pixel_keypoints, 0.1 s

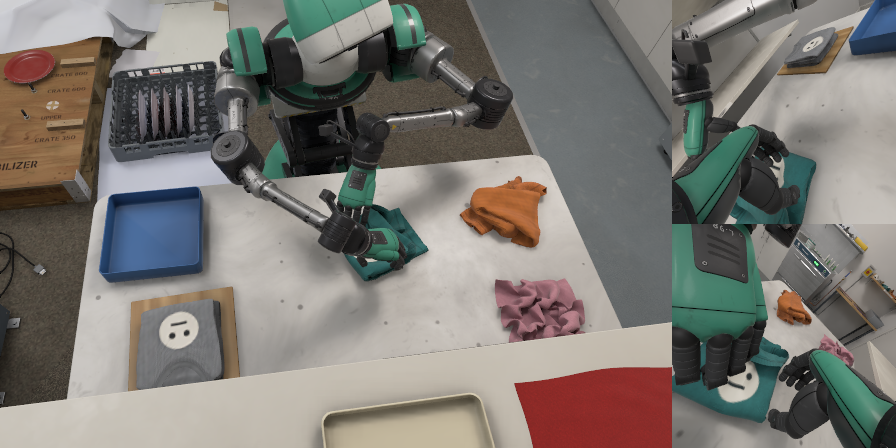R 90 77 1142, -2 54 84, 93 -29 21, 42, tips 15 18 124, 21 75 126, 4 75 125, -13 76 122, -28 78 109. L 29 -25 1207, -1 53 85, 32 -80 51, 42, tips 15 -18 124, 21 -75 125, 4 -75 125, -12 -75 122, -28 -77 109. Base. Camera 1093, 2 -53 -85

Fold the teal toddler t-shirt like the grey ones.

R543507500523557500551542501t500500500i500500500m500500500r500500500l500500500 L512438500512466502507502498t500500500i500500500m500500500r500500500l500500500 B500500500
